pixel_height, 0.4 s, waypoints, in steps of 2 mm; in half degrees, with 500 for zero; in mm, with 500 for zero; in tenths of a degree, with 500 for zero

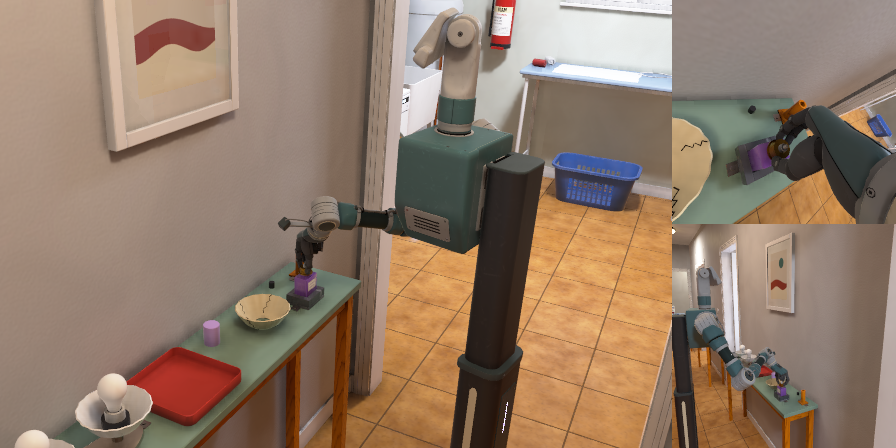R -53 881 1742, -2 100 -1, -31 0 95, 24, tips 15 26 124, 24 65 125, 6 65 124, -10 43 56, -22 42 51. Base. Camera 1787, 1 40 92, 100 -4 0

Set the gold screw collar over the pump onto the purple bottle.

R305265453500528498485t502516496i499493498m500492498r500500500l500500500 B500500500
